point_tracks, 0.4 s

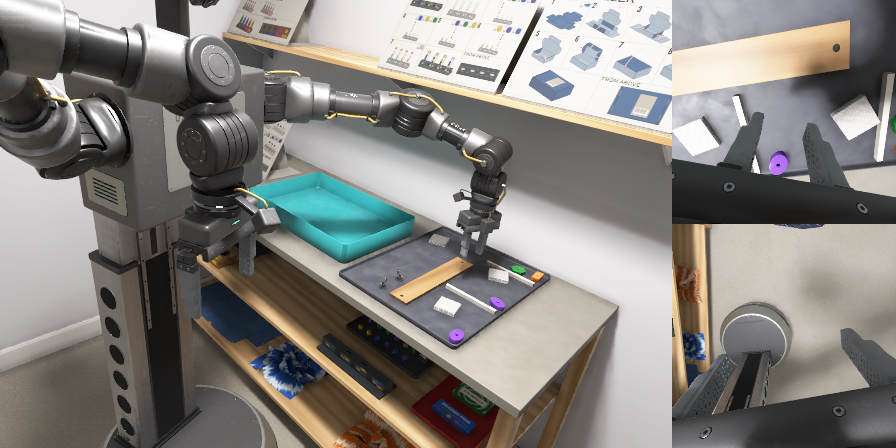R -160 87 663, -9 89 44, -41 37 -83, 110. L 382 75 1336, -9 89 44, 93 -9 37, 41. Base. Camera 733, 9 -89 -44
0: (218.9, 207.2, 0.610)
1: (247.1, 264.4, 0.718)
2: (189.8, 309.5, 0.609)
10: (480.2, 211.1, 1.284)
11: (479.6, 248.5, 1.348)
12: (461.8, 251.0, 1.325)
base: (0.000, 0.000, 0.000)

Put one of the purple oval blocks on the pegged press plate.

0: (218.4, 206.4, 0.611)
1: (246.7, 263.8, 0.718)
2: (189.4, 308.7, 0.610)
10: (479.7, 210.7, 1.284)
11: (479.3, 248.1, 1.348)
12: (461.4, 250.6, 1.325)
base: (0.066, -0.003, -0.094)
